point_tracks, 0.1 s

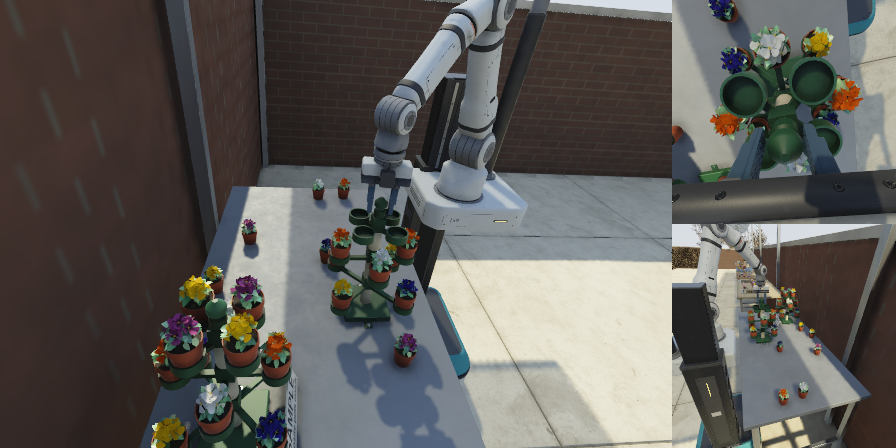R 107 -39 848, -7 83 55, 100 9 0, 39. Base. Camera 1506, 7 -83 -55
0: (386.7, 161.0, 0.782)
1: (366.9, 205.8, 0.847)
2: (391.2, 207.9, 0.848)
base: (0.000, 0.000, 0.000)

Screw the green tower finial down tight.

0: (386.7, 161.0, 0.782)
1: (366.0, 207.1, 0.842)
2: (392.0, 206.6, 0.853)
